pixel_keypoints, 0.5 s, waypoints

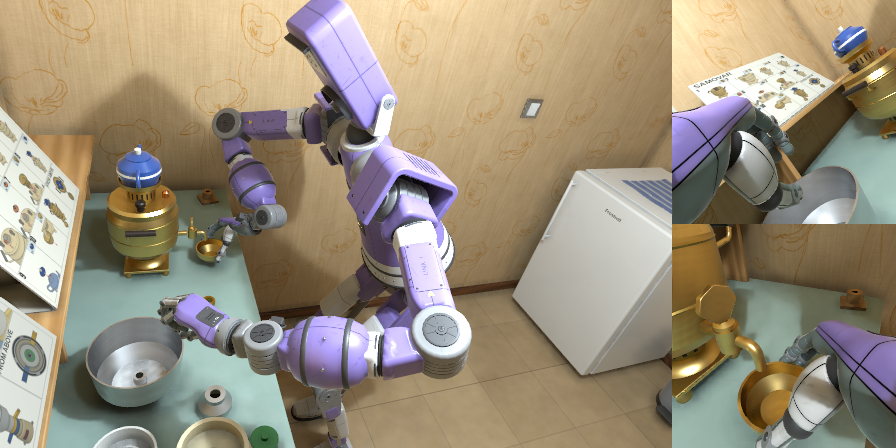R -361 69 1349, -61 77 16, -52 -55 66, 80, tips 14 -3 125, 24 93 126, 6 91 125, -11 43 56. L -308 194 897, -69 39 61, 58 80 14, 34, tips 15 -23 124, 24 -71 125, 6 -71 125, -10 -40 66. Base. Camera 909, 16 -81 -56

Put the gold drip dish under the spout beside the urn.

R396488498377548501368523494t500509501i500499500m500491499r500500500 L374622500349661500334634500t500500500i500500500m500499500r500500500 B500500500
